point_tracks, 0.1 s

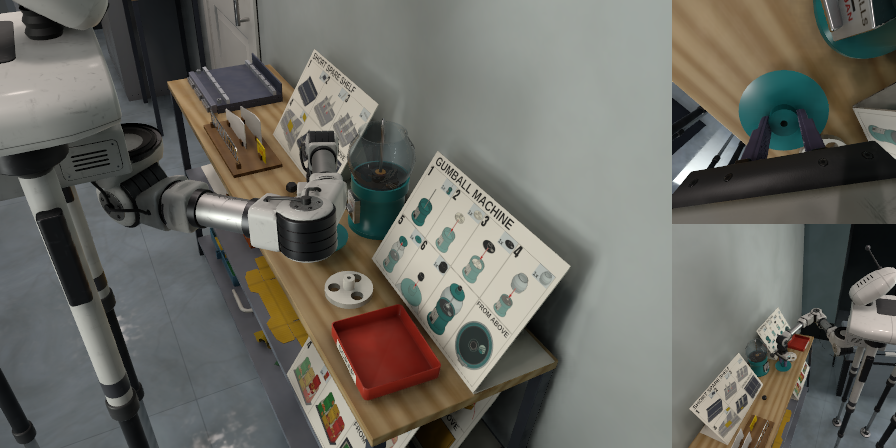R -33 14 1377, -1 80 59, 100 -1 3, 37. Camera 909, 0 -80 -60
0: (321.0, 186.0, 1.306)
1: (309.2, 228.9, 1.377)
2: (333.2, 228.7, 1.378)

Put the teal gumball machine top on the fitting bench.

0: (320.7, 197.8, 1.325)
1: (316.8, 239.5, 1.396)
2: (325.1, 239.4, 1.397)
